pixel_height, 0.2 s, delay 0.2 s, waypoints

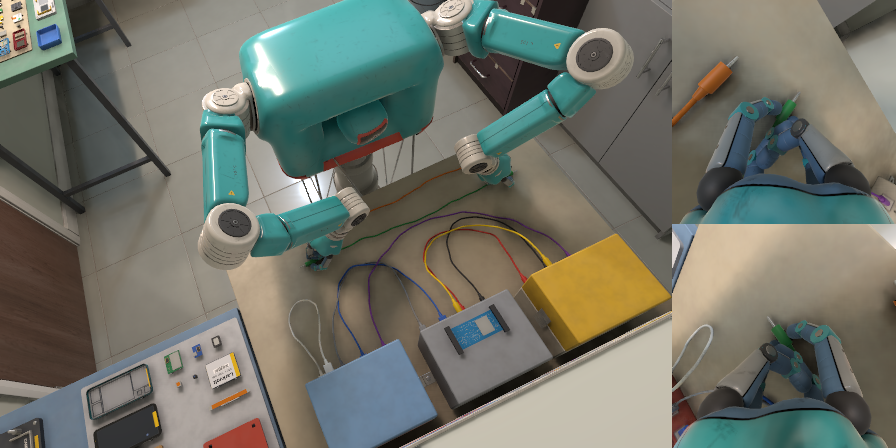R -190 1009 411, -53 82 -23, 75 57 32, 0, tips 0 24 80, 13 0 123, 0 -5 97, -14 0 123. L 317 1009 626, 54 81 23, 74 -59 33, 0, tips 0 -24 79, 12 0 123, 0 5 97, -14 0 123. Base. Camera 1021, -11 89 45, 99 13 0

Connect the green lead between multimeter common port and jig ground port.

R312260007501498500500t500499504i498500501m500493488r501500500 L504175007500501501500t500501505i485500491m500506489r515500491 B500500500
